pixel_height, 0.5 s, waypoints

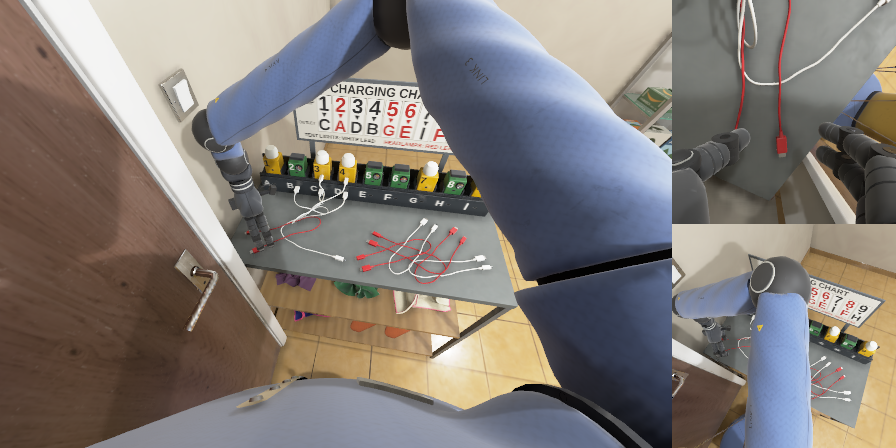R -239 649 470, 8 98 -16, 41 -18 -89, 80, tips 0 -52 176, 15 50 178, -15 50 178. Base. Camera 714, 0 79 62, 100 0 0

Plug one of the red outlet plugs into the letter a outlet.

R260236052501498501465t500518482i500480482m500480482 B500500500
